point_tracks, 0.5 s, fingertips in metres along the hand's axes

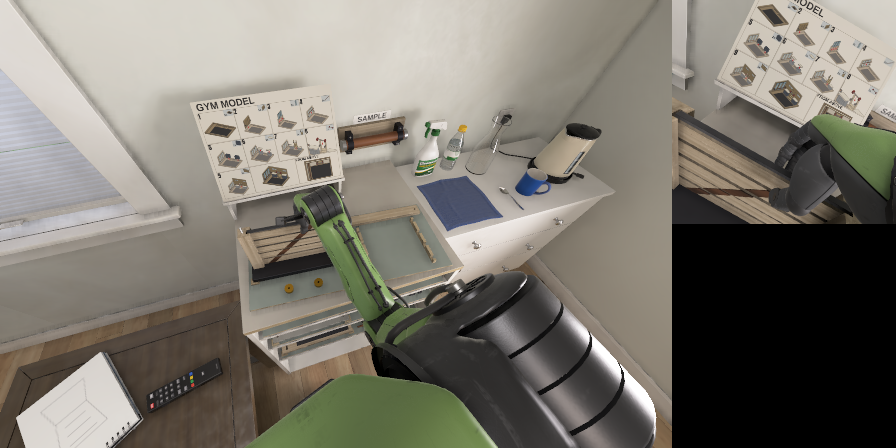R -95 0 701, -14 60 79, -24 -79 56, 24, tips 15 27 124, 24 66 125, 6 66 125, -10 41 64. Base. Head -33 52. Camera 742, 0 -62 -79
0: (302.8, 193.7, 0.607)
1: (302.4, 229.4, 0.689)
2: (299.9, 217.1, 0.713)
3 thumb: (0.015, 0.027, 0.124)
4 index: (0.024, 0.066, 0.125)
5 middle: (0.006, 0.066, 0.125)
6 ring: (-0.010, 0.041, 0.064)
base: (0.000, 0.000, 0.000)
head: (-0.577, 0.906)

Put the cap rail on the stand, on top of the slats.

0: (302.0, 187.8, 0.591)
1: (301.7, 225.0, 0.673)
2: (299.1, 212.5, 0.698)
4 index: (0.025, 0.066, 0.125)
6 ring: (-0.010, 0.040, 0.066)
